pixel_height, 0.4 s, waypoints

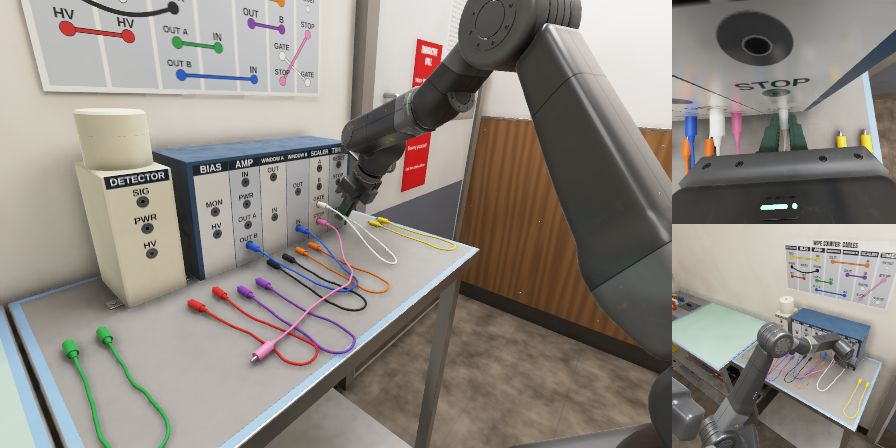R 29 297 844, -37 87 33, 66 0 75, 13. Base. Camera 345, 1 36 93, 100 -3 0

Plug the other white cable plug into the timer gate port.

R343213049499500500515 B500500500
